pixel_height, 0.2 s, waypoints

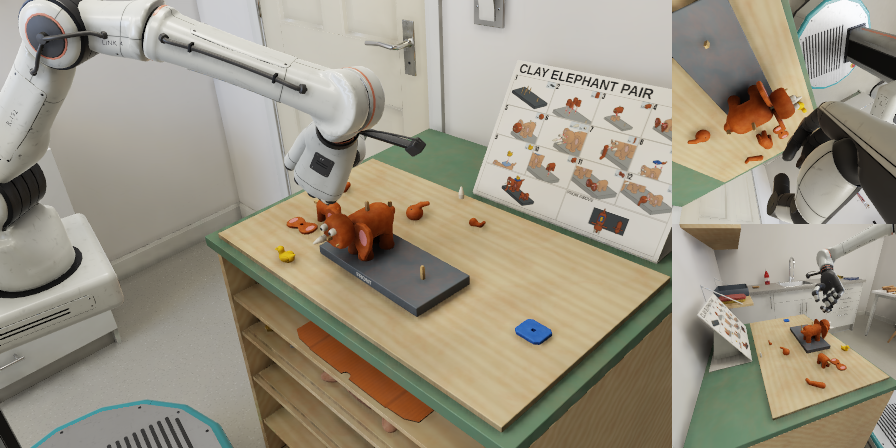R -36 502 1044, 17 28 94, -57 81 -14, 10, tips 24 44 154, 25 89 157, 9 61 105, -14 57 93, -30 55 85. Base. Camera 730, -6 52 85, 99 11 0

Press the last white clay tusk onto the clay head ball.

R361149233482481477499t500500500i500500500m500500500r500500500l500500500 B500500500
